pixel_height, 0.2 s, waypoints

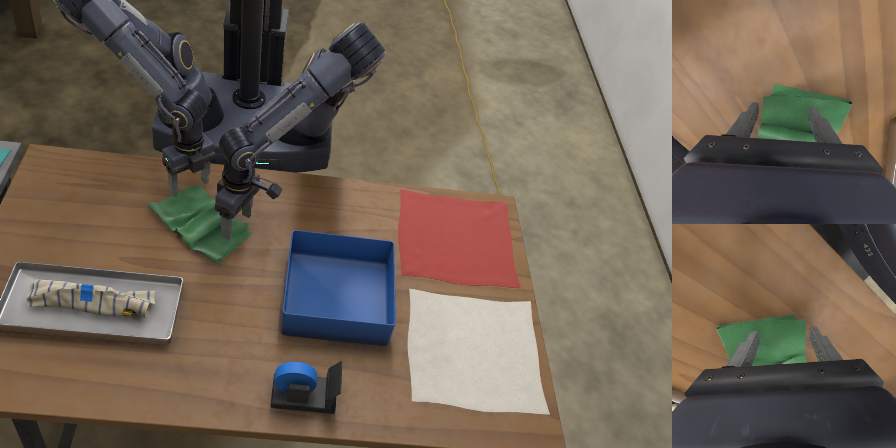R -201 1211 1227, 0 100 0, 78 0 63, 73. L -79 1212 1116, 0 100 0, -46 0 -89, 72. Base. Camera 1248, 9 73 68, 99 -12 0

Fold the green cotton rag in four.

R193185024500501500497 L239223023500498500496 B500500500
